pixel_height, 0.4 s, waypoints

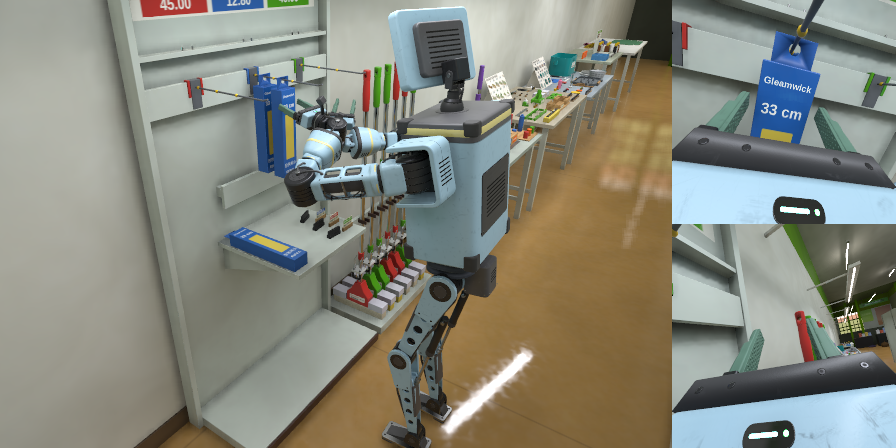R 42 483 2010, 21 -60 77, 97 0 -26, 60. L -159 427 1738, -78 -28 55, 58 0 82, 92. Base. Camera 961, 0 46 89, 100 0 0

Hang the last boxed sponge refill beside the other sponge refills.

R345102478 L299114510498496493500 B500500500
